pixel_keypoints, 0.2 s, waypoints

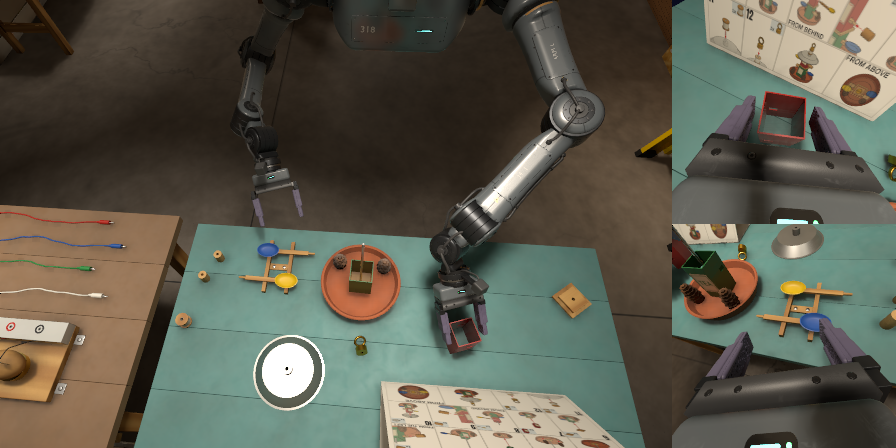R -146 -19 1046, 23 97 12, -97 24 -10, 94. L 295 249 897, 21 97 14, -97 22 -9, 76. Base. Camera 995, -3 -48 -88

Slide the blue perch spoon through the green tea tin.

R434423500465480500424496500 L619573484608656484647640484
